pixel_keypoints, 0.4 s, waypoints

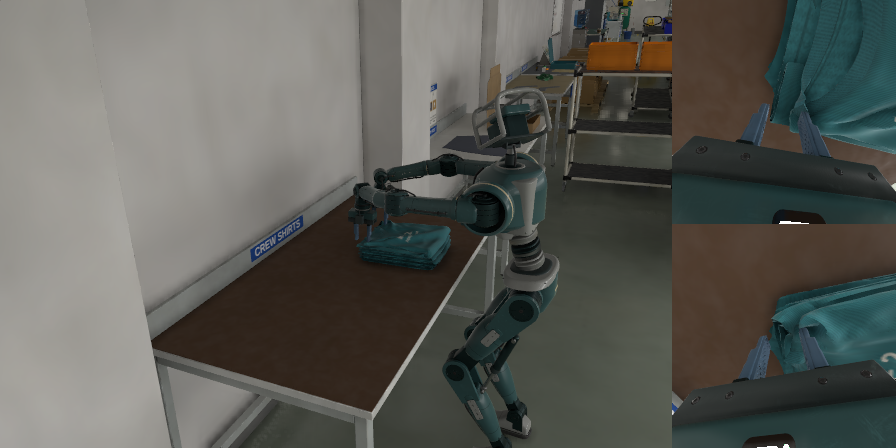R 198 -15 2564, 2 93 38, 91 14 -38, 42. L 111 57 2385, 2 93 38, 92 14 -38, 42. Base. Camera 1829, -5 -93 -37

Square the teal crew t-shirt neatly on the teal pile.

R543456500538492499548495501 L525479500530520501520517499 B500500500
